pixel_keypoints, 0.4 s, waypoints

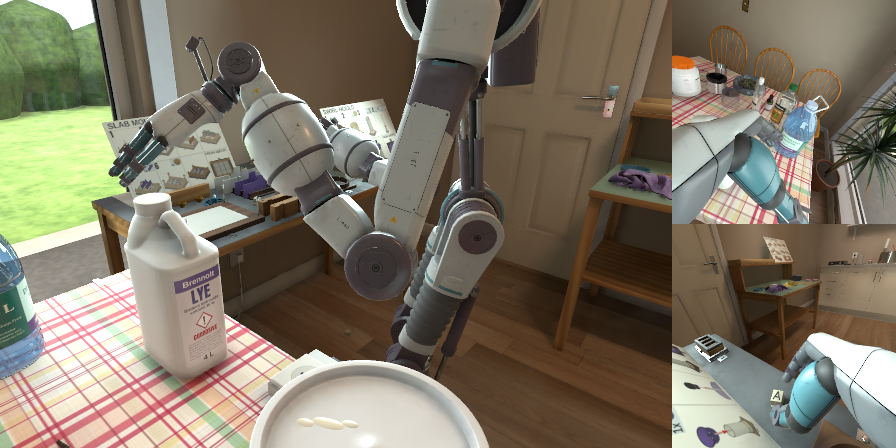R 113 -199 1738, 18 56 81, 94 14 -31, 26, tips 21 26 153, 22 90 155, 9 54 93. L -369 -131 860, -70 49 51, 22 -54 81, 119, tips 21 14 152, 30 -130 154, 6 -130 154. Base. Camera 1304, 1 -92 -40

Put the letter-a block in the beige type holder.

R524398508524428506533430509t500500500i500500500m500500499 L340341500327377500286422500t500500500i500500500m500500500 B500500500
